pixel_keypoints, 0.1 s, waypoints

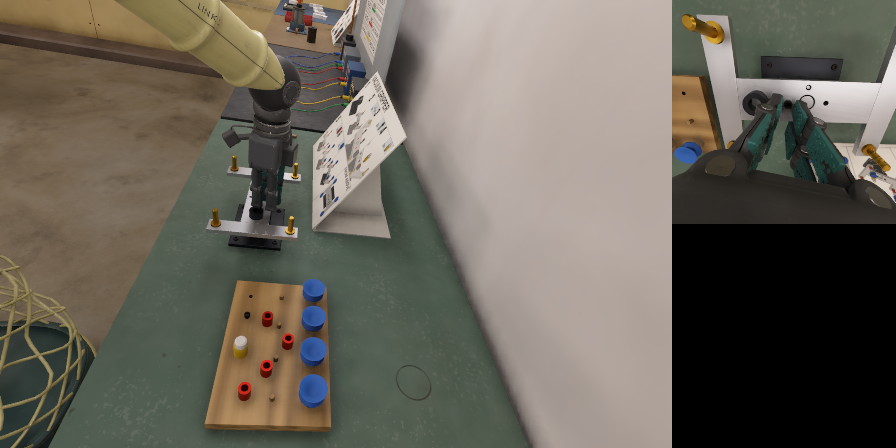R -142 -54 720, -18 76 62, 21 -59 78, 16. Camera 1390, 17 -76 -62

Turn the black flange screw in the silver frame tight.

R434378510432464511429449507
